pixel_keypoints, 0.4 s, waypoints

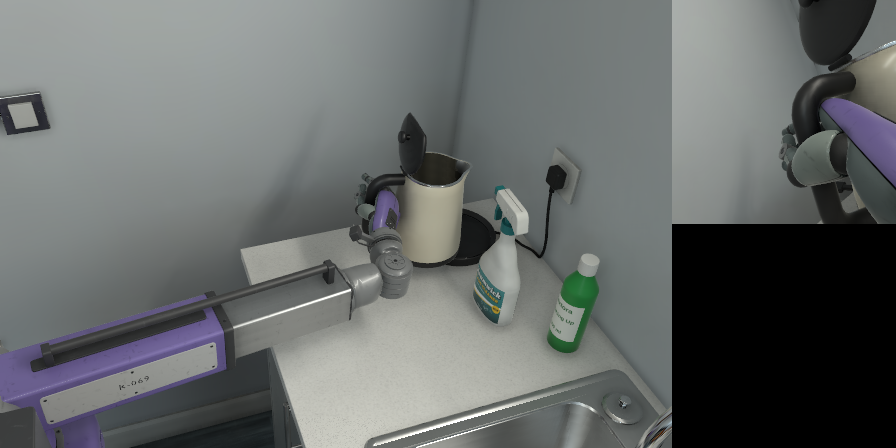R 38 -58 1388, -61 -28 74, 61 -77 21, 0, tips 22 68 104, 20 92 122, 4 52 121, -12 91 120, -26 90 104. Camera 1005, 1 -77 -64

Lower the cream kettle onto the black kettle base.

R582448532544434535549423534t500501499i501499500m500500500r500501500l498502499
